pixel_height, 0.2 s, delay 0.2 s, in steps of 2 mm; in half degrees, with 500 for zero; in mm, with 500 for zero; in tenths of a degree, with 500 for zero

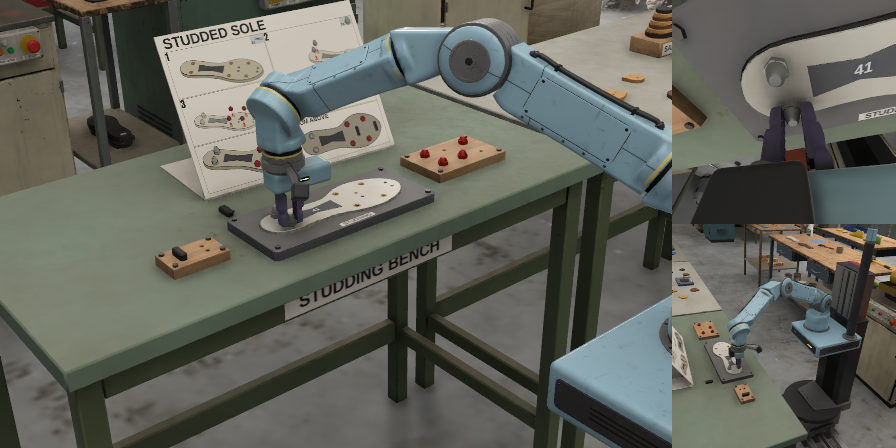R -99 689 1386, 0 100 0, 85 0 52, 15. Base. Camera 1608, -1 45 89, 100 3 0

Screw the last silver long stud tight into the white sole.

R285215459501603500485 B500500500
